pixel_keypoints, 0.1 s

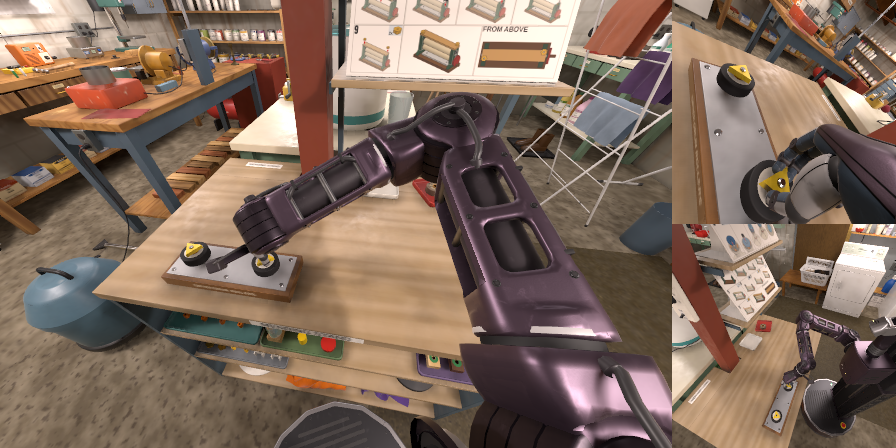R -155 72 480, 0 71 70, -50 -61 62, 15, tips 12 26 104, 20 54 104, 4 54 104, -8 36 47, -18 35 43. Base. Head -15 44. Camera 1265, 0 -72 -70

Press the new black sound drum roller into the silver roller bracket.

R413490514430555520427546501t503521493i498490497m501492497r500500500l500500500 B500500500 E500500
